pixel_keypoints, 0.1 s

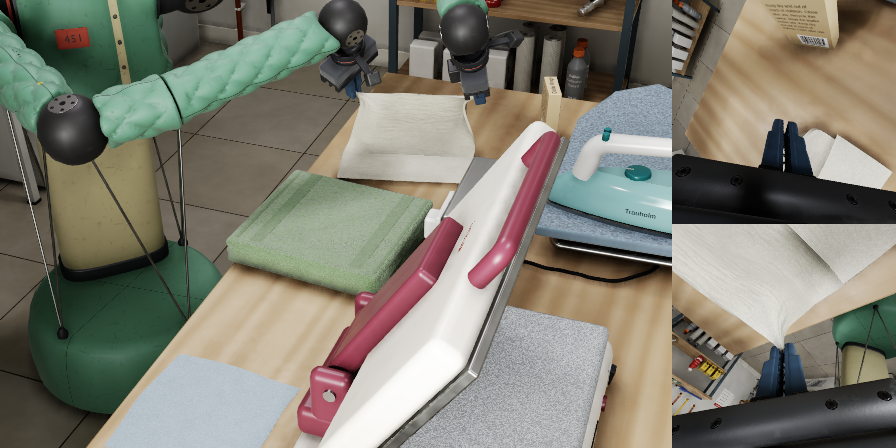R 34 -263 1900, 11 44 89, -68 69 -26, 4. L 276 -246 1865, 25 44 86, 4 88 -46, 4. Camera 957, -2 -83 -56

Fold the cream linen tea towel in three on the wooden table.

R507246487515297488511307488 L632254486641320486640300488
